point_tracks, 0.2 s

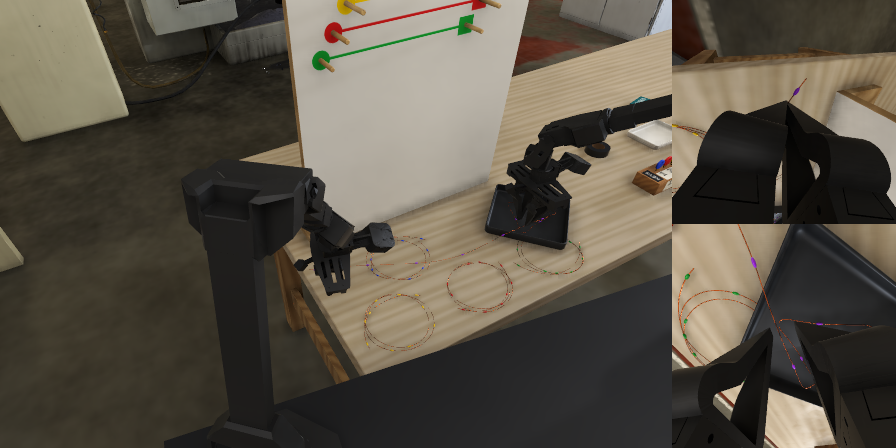R 419 -13 988, 4 76 64, -34 -60 73, 22. L -19 90 876, -5 43 90, -20 -89 42, 0. Camera 1476, -5 -74 -67
0: (538.6, 171.6, 0.910)
1: (531.0, 222.8, 0.972)
2: (518.7, 211.7, 1.003)
10: (327.9, 244.9, 0.768)
11: (324.5, 264.0, 0.880)
12: (326.5, 273.5, 0.872)

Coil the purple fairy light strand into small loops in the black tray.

0: (537.8, 173.9, 0.914)
1: (530.0, 224.7, 0.976)
2: (517.6, 213.4, 1.006)
10: (327.9, 244.8, 0.768)
11: (324.5, 264.0, 0.880)
12: (326.5, 273.5, 0.872)
